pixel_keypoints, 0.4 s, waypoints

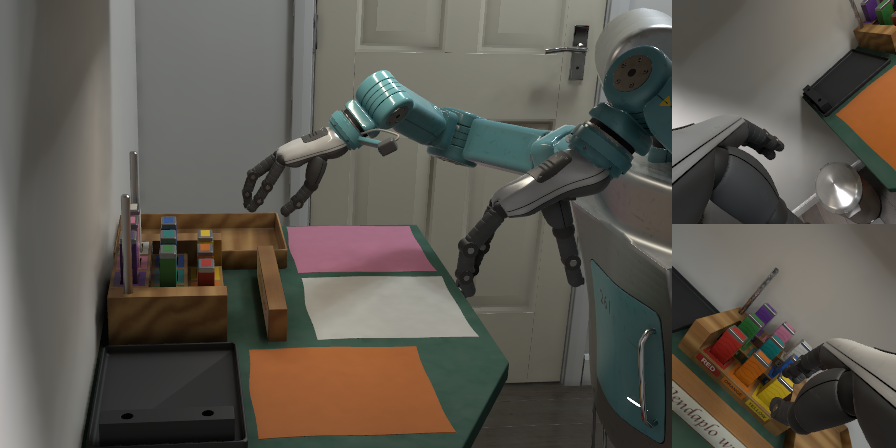R -74 -22 1524, -26 92 29, -95 -19 -25, 38, tips 18 50 120, 21 102 125, 4 106 125. L 188 55 1017, -4 95 32, 98 -3 19, 96, tips 15 12 123, 21 -106 124, 4 -106 125. Base. Camera 1416, 4 -95 -32

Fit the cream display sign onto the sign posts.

R473440494474557494433545495t500500500i500504499m500500501 L695409500 B500500500
